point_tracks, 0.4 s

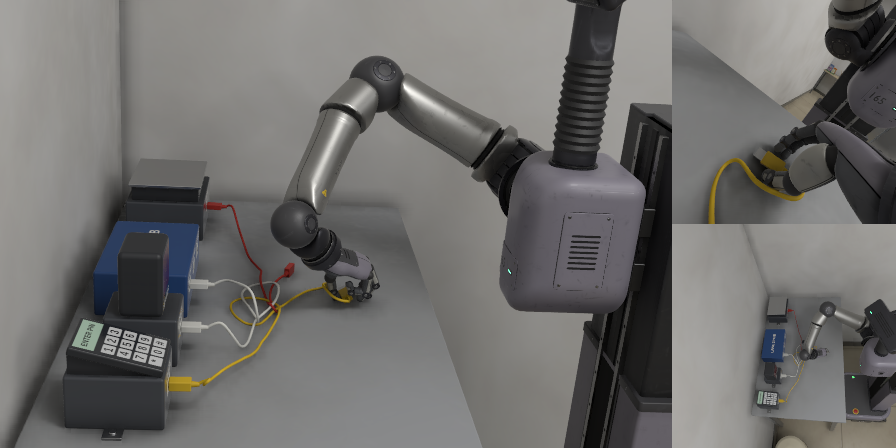R 19 113 1509, -7 73 68, 98 -8 19, 25, tips 14 21 105, 20 59 105, 5 58 105, -8 34 55. Base. Camera 649, 6 -93 -35
0: (353.1, 239.3, 1.428)
1: (333.3, 294.1, 1.505)
2: (360.7, 291.3, 1.514)
3: (0.014, 0.021, 0.105)
4: (0.020, 0.059, 0.105)
5: (0.005, 0.058, 0.105)
6: (-0.008, 0.034, 0.055)
base: (0.000, 0.000, 0.000)

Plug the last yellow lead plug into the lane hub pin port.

0: (337.4, 245.3, 1.419)
1: (330.9, 296.7, 1.506)
2: (357.9, 288.5, 1.511)
3: (0.011, 0.020, 0.105)
4: (0.020, 0.058, 0.105)
